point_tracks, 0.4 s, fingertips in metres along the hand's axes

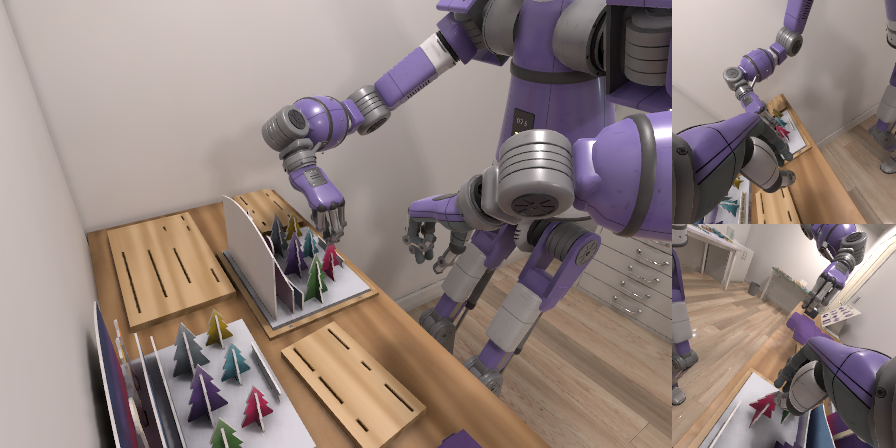R -11 23 778, 7 89 45, 57 33 -75, 4, tips 15 36 124, 23 56 125, 6 55 125, -10 43 56. L 142 52 588, -7 81 58, 53 52 -67, 13, tips 15 -33 124, 23 -61 126, 6 -61 126, -10 -40 66. Base. Camera 1337, 3 -86 -52
0: (324.1, 176.5, 0.724)
1: (325.7, 232.3, 0.787)
2: (332.7, 236.8, 0.769)
3 thumb: (0.015, 0.036, 0.124)
4 index: (0.023, 0.056, 0.125)
5 middle: (0.006, 0.055, 0.125)
6 ring: (-0.010, 0.043, 0.056)
10: (450.4, 187.7, 0.519)
11: (439.1, 264.9, 0.577)
12: (423.4, 251.7, 0.599)
13 thumb: (0.015, -0.033, 0.124)
14 index: (0.023, -0.061, 0.126)
15 middle: (0.006, -0.061, 0.126)
16 ring: (-0.010, -0.040, 0.066)
base: (0.000, 0.000, 0.000)

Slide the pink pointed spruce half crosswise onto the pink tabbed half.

0: (320.3, 168.4, 0.728)
1: (321.3, 223.9, 0.794)
2: (330.2, 229.4, 0.771)
3 thumb: (0.015, 0.034, 0.124)
4 index: (0.023, 0.061, 0.125)
5 middle: (0.006, 0.060, 0.125)
6 ring: (-0.010, 0.041, 0.063)
10: (450.4, 187.9, 0.519)
11: (439.1, 265.0, 0.577)
12: (423.4, 251.9, 0.599)
13 thumb: (0.015, -0.032, 0.124)
16 ring: (-0.010, -0.041, 0.066)
